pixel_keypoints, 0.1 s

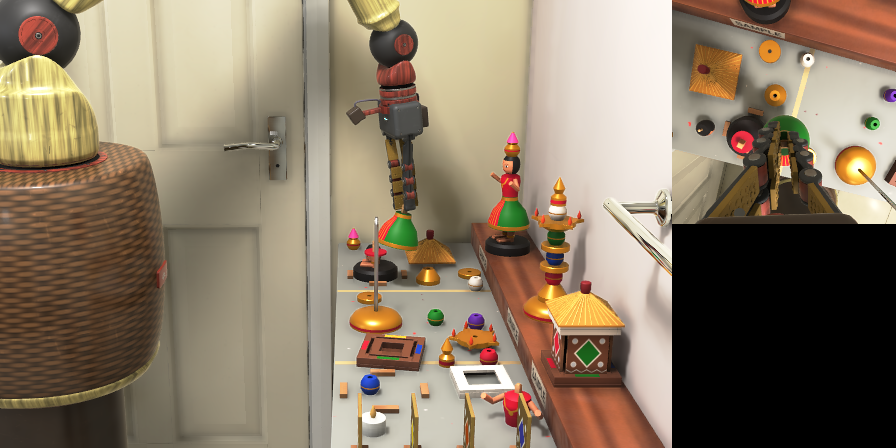R 127 -45 1667, 11 95 30, 28 26 -92, 7. Camera 591, -1 -96 -28

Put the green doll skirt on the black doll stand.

R550357513558452509560455511
